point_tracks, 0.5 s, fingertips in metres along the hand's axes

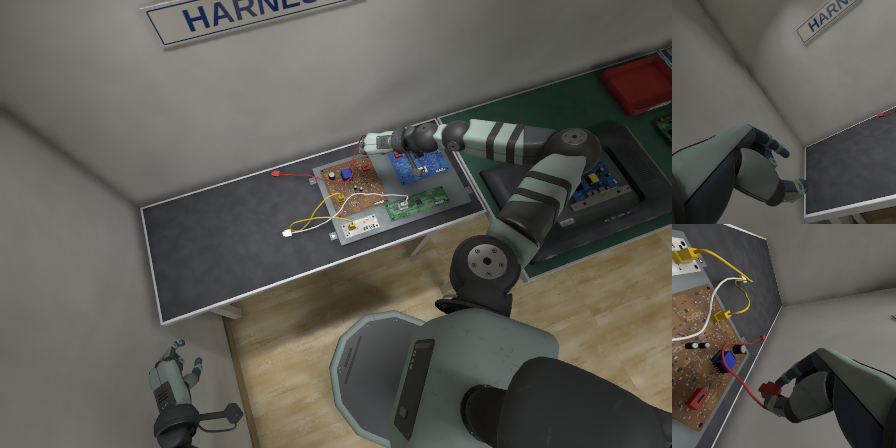R 89 -213 975, -23 -14 96, -97 8 -22, 7, tips 13 25 105, 13 53 106, 5 37 55, -8 35 49. L -277 245 643, -4 -17 98, 62 77 16, 21, tips 13 -16 104, 13 -63 105, 5 -37 62, -8 -34 55. Base. Camera 985, 1 -35 -94
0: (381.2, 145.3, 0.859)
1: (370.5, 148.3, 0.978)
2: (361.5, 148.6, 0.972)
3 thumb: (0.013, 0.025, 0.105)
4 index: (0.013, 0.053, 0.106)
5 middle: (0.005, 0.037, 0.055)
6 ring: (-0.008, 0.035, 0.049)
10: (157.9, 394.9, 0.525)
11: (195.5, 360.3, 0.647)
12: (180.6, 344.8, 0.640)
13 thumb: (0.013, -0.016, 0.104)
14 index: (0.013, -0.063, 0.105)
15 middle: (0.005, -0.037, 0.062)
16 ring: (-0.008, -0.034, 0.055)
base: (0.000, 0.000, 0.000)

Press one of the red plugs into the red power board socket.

0: (385.1, 159.7, 0.914)
1: (372.0, 154.7, 1.026)
2: (365.9, 156.6, 1.023)
3 thumb: (0.013, 0.034, 0.103)
4 index: (0.014, 0.043, 0.104)
5 middle: (0.005, 0.037, 0.056)
6 ring: (-0.008, 0.036, 0.049)
10: (157.9, 394.7, 0.525)
11: (195.5, 360.1, 0.647)
12: (180.6, 344.7, 0.640)
15 middle: (0.005, -0.037, 0.063)
16 ring: (-0.008, -0.033, 0.056)
